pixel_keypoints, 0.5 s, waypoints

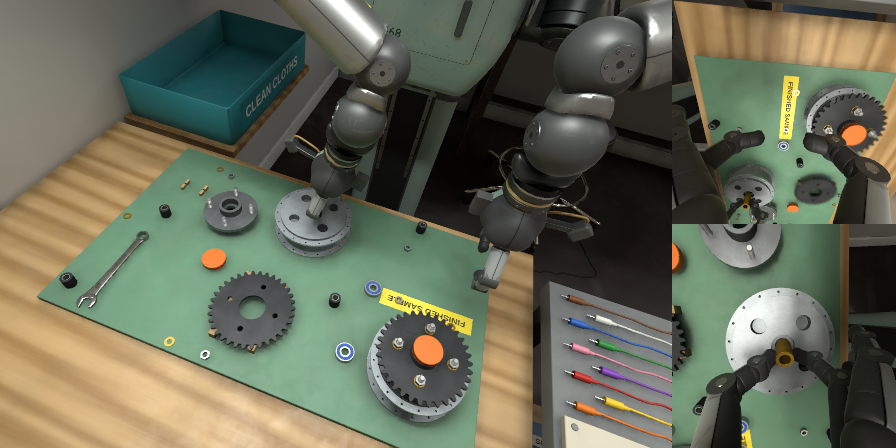R -35 -38 732, -29 47 84, 35 -76 55, 13, tips 0 -16 144, 23 78 145, 0 15 146, -23 78 145. L 219 61 580, -10 64 76, -33 70 -63, 40, tips 0 30 129, 23 -103 129, 0 -28 130, -23 -103 129. Base. Camera 626, 10 -64 -76

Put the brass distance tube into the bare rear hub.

R498421507480480514484468503t500517493i500501499m500473486r500500500 L677480500640583497643535502t500499500i500500500m500500500r500499499 B500500500
